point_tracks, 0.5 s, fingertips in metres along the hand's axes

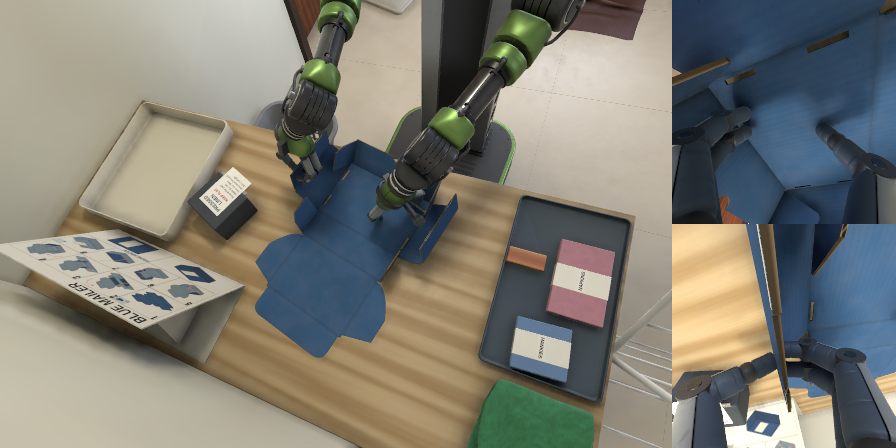R -79 -112 959, 9 63 77, 78 43 -45, 0, tips 0 -14 126, 12 0 128, -12 1 129. L 139 -37 944, 12 23 96, -85 52 -1, 70, tips 0 44 144, 12 -44 145, -12 -43 145. Base. Camera 884, -19 -39 -90
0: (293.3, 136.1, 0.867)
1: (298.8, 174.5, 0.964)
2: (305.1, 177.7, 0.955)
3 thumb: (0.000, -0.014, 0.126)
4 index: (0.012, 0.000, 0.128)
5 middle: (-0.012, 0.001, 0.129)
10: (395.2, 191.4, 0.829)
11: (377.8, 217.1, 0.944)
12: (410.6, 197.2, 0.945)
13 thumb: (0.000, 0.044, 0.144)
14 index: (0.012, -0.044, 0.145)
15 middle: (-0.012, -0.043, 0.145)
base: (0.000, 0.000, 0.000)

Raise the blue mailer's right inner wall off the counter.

0: (309.6, 140.3, 0.829)
1: (312.7, 179.5, 0.927)
2: (319.4, 183.0, 0.918)
3 thumb: (0.000, -0.002, 0.119)
4 index: (0.012, -0.009, 0.122)
5 middle: (-0.012, -0.009, 0.122)
10: (396.3, 193.8, 0.840)
11: (382.1, 216.7, 0.956)
12: (409.2, 200.1, 0.956)
13 thumb: (0.000, 0.045, 0.145)
14 index: (0.012, -0.033, 0.146)
15 middle: (-0.012, -0.043, 0.146)
